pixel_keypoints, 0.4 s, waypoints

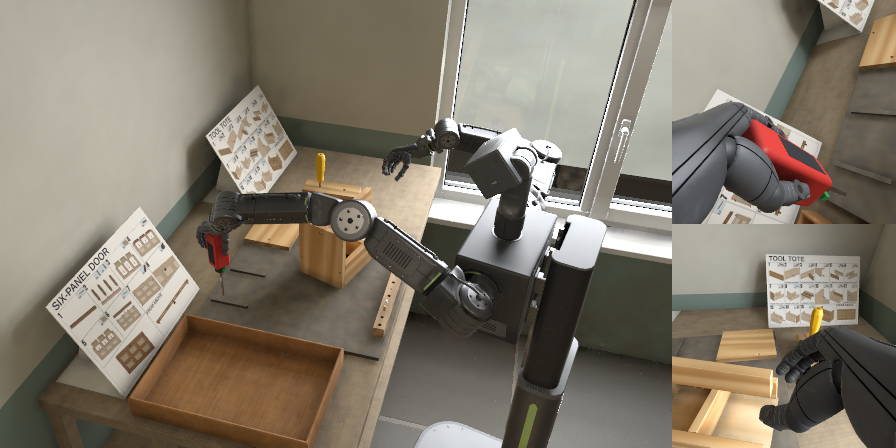R 166 -149 2021, -45 89 11, -71 -43 55, 33, tips 12 16 105, 17 62 105, 3 62 105, -10 63 102, -23 65 92. L -298 59 1725, -2 81 59, 61 47 -63, 35, tips 13 -15 104, 17 -63 105, 4 -62 105, -10 -62 102, -23 -59 92. Base. Camera 2134, 2 -81 -58

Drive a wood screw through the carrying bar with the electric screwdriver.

R573371500561430500547419500t500500500i500500500m500500500r500500500l500500500 L379474501387538503379526498t505452475i500526492m500521491r501508498l500500500 B487533590
